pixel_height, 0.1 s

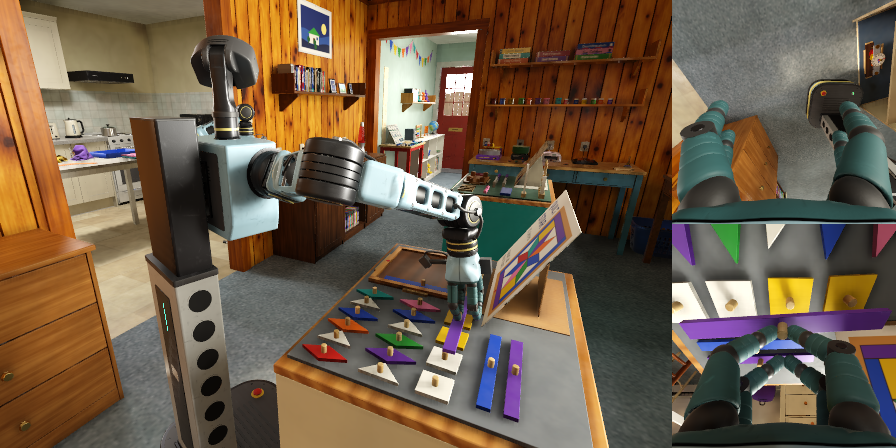R 277 413 661, 16 98 -9, 49 0 87, 7, tips 19 -13 130, 19 10 130, -19 6 128, -19 -6 128. L -361 243 1489, 0 100 0, 68 0 -74, 112, tips 19 66 131, 19 -66 131, -19 -66 131, -19 66 131. Base. Camera 504, 0 31 95, 100 0 0

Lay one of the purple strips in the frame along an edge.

R467298089501500501493t500508497i500489495m500495497r500505497 L248167260 B500500500
